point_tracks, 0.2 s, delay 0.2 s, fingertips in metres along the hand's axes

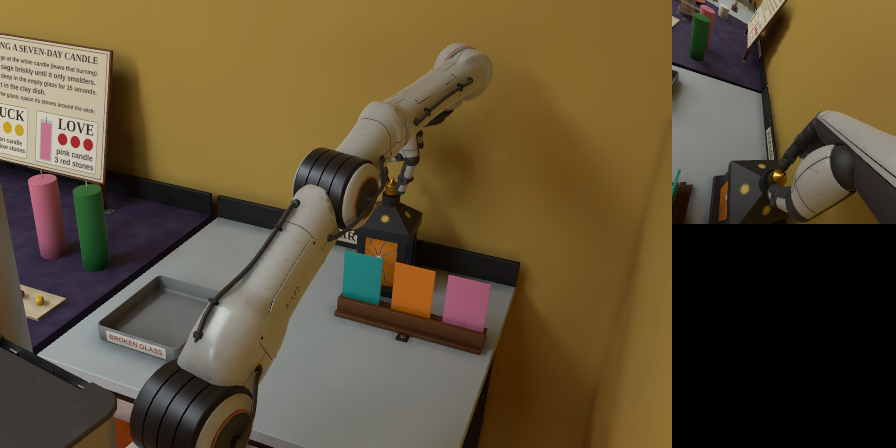R 118 -88 1431, -5 89 45, -59 -39 71, 12, tips 22 43 176, 22 90 178, 10 64 89, -14 61 80, -31 60 72. Base. Camera 1667, 4 -89 -45
0: (397.1, 124.7, 1.377)
1: (397.3, 183.1, 1.419)
2: (387.0, 177.8, 1.442)
3 thumb: (0.022, 0.043, 0.176)
4 index: (0.022, 0.090, 0.178)
5 middle: (0.010, 0.064, 0.089)
6 ring: (-0.014, 0.061, 0.080)
7 little: (-0.031, 0.060, 0.072)
base: (0.000, 0.000, 0.000)

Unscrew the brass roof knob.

0: (396.8, 125.3, 1.377)
1: (394.6, 184.5, 1.415)
2: (389.1, 177.6, 1.447)
3 thumb: (0.022, 0.040, 0.176)
4 index: (0.022, 0.092, 0.178)
6 ring: (-0.015, 0.061, 0.080)
7 little: (-0.030, 0.059, 0.073)
